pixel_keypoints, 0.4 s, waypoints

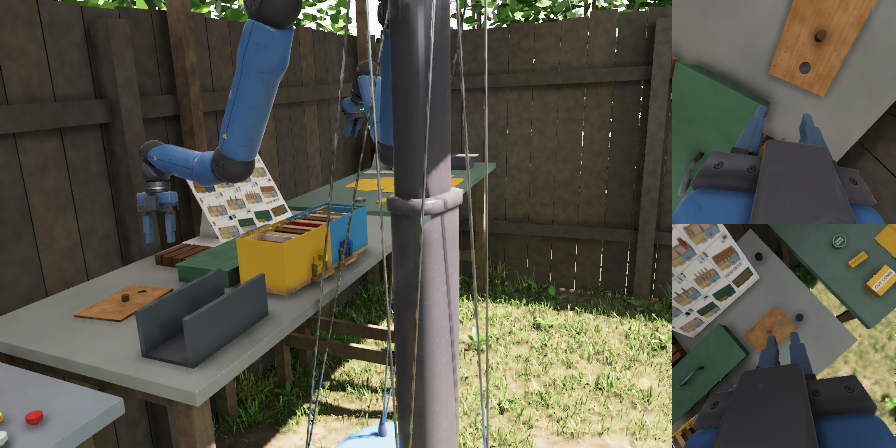R 49 -311 1839, -22 72 66, 86 -17 48, 19. L -472 38 1460, 4 99 10, -99 2 14, 50. Base. Camera 505, -6 -97 -25

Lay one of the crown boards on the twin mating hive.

R522316500 L293477447285549440314543461 B500500500
